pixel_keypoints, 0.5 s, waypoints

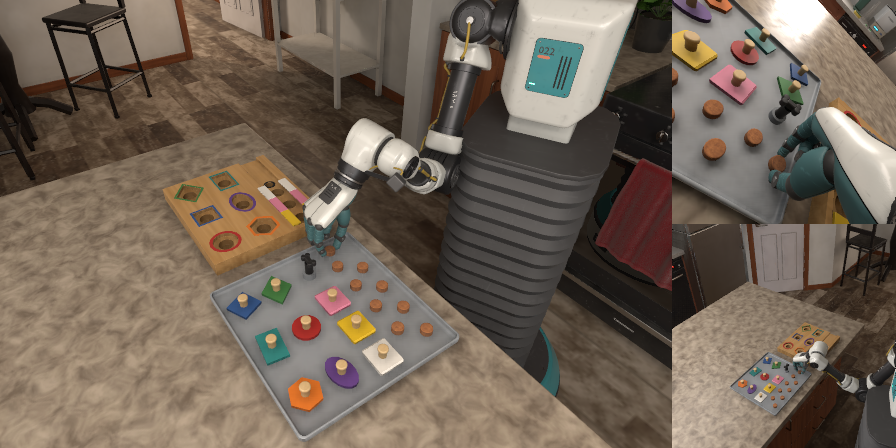R -13 46 946, 1 77 64, -80 38 -45, 8, tips 15 30 125, 15 62 126, 6 44 74, -10 40 66, -22 39 60. Base. Camera 662, -1 -77 -64

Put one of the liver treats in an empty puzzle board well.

R491452491496523490488528494t502513496i502487495m500500495r500500495l501501495 B500500500
